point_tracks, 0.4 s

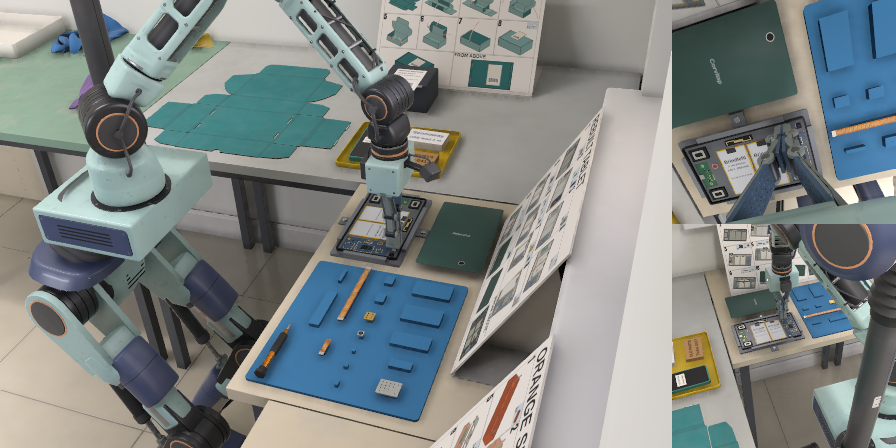R 107 25 1408, 8 82 57, -37 56 -75, 0. Base. Camera 1642, -8 -82 -57
0: (390.3, 181.6, 1.339)
1: (394.6, 233.7, 1.415)
2: (391.3, 239.9, 1.400)
base: (0.000, 0.000, 0.000)

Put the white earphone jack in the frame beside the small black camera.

0: (387.2, 183.7, 1.339)
1: (391.6, 235.7, 1.415)
2: (388.2, 241.9, 1.400)
